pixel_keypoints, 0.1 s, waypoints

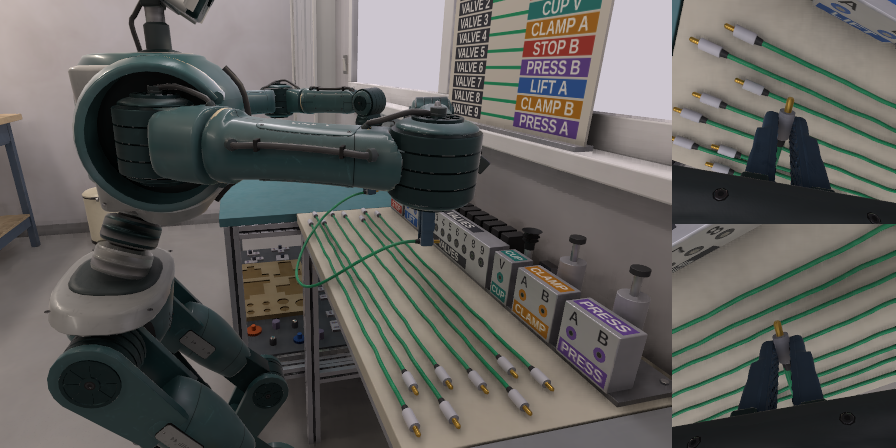R 159 23 767, 3 94 33, 2 33 -94, 12. L 84 -88 1075, 3 93 36, 41 32 -86, 12. Base. Camera 1184, 0 -94 -34

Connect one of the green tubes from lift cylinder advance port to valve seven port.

R598421554593511546598517562 L544380508546453511543451502 B500500500
